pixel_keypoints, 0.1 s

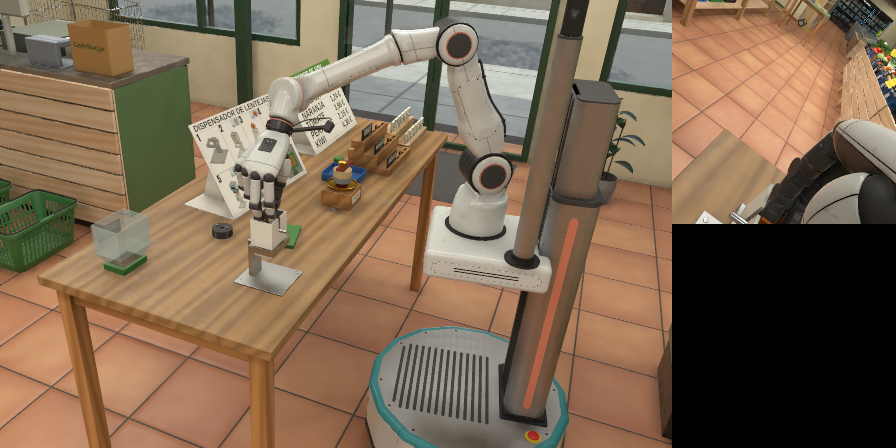R -159 -24 1447, -7 91 42, -36 37 -86, 1, tips 21 55 176, 33 77 178, 8 76 178, -14 61 79, -31 59 72. Base. Camera 851, 4 -88 -47

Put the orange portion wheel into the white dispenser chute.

R435413500436480502430487498t500499500i500502500m500502500r500500500l501500500 B500500500
